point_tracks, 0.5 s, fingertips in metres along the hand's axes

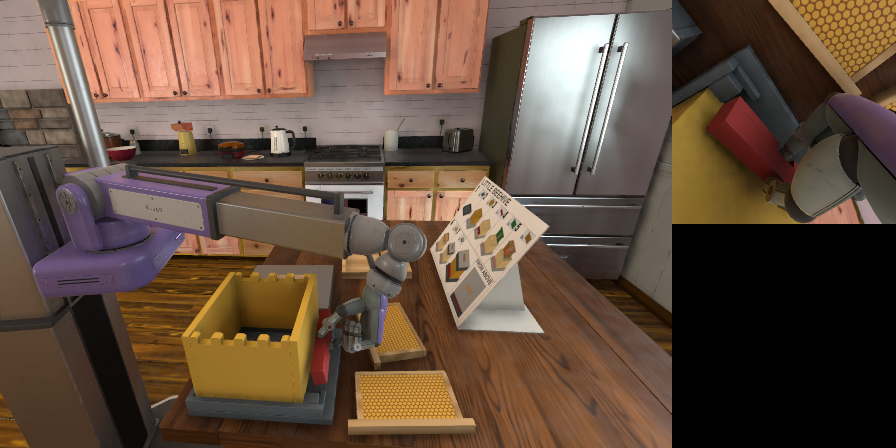R -17 213 617, -90 42 -14, 36 88 31, 1, tips 14 31 122, 16 62 122, 7 32 70, -8 29 64, -17 31 57. Base. Camera 494, -3 -93 -37
0: (383.1, 308.8, 0.634)
1: (323.8, 334.2, 0.614)
2: (328.1, 343.1, 0.620)
3 thumb: (0.014, 0.031, 0.122)
4 index: (0.016, 0.062, 0.122)
5 middle: (0.007, 0.032, 0.070)
6 ring: (-0.008, 0.029, 0.064)
7 little: (-0.017, 0.031, 0.057)
base: (0.000, 0.000, 0.000)

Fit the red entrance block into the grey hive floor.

0: (381.5, 314.6, 0.632)
1: (321.1, 337.6, 0.613)
2: (324.9, 346.4, 0.618)
3 thumb: (0.015, 0.038, 0.120)
4 index: (0.017, 0.056, 0.121)
5 middle: (0.007, 0.033, 0.071)
6 ring: (-0.008, 0.029, 0.063)
